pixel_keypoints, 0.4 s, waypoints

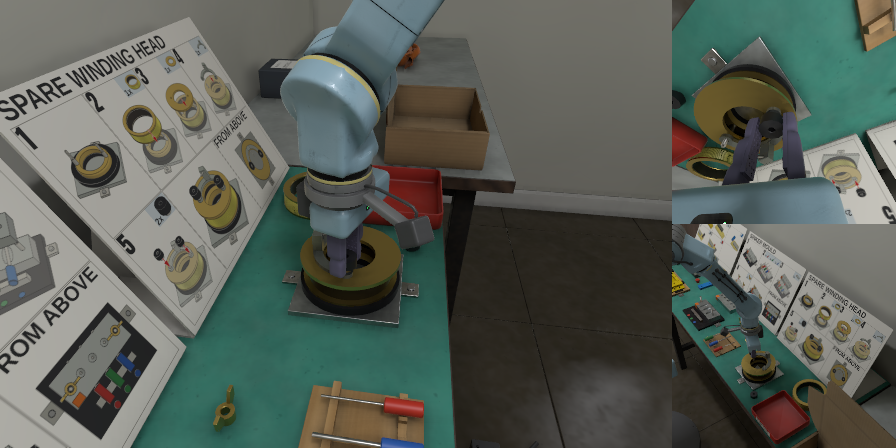R 5 43 496, 1 83 56, -51 49 -71, 24. Camera 1171, -1 -83 -56

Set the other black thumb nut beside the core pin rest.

R514407493509545478516561510
